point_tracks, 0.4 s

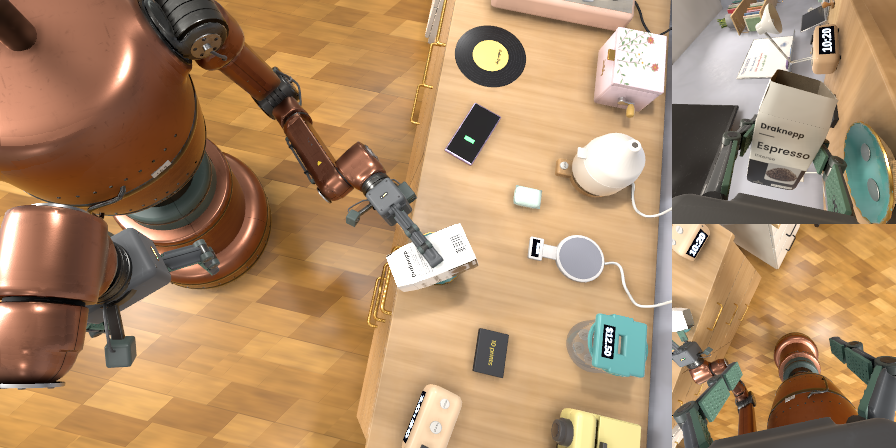R -235 96 653, 0 27 96, -85 51 -15, 138. L 190 70 918, 53 75 -40, 33 26 91, 76. Camera 1022, 0 -27 -96
0: (125.2, 280.4, 0.537)
1: (213.5, 263.8, 0.664)
2: (108.6, 325.2, 0.641)
10: (397.8, 213.3, 0.966)
11: (437.7, 264.2, 0.961)
12: (430.5, 254.7, 0.874)

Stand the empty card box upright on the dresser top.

0: (125.1, 280.2, 0.537)
1: (213.4, 263.8, 0.664)
2: (108.6, 325.1, 0.641)
10: (397.8, 212.6, 0.966)
11: (424.9, 271.4, 0.954)
12: (444.7, 245.2, 0.882)
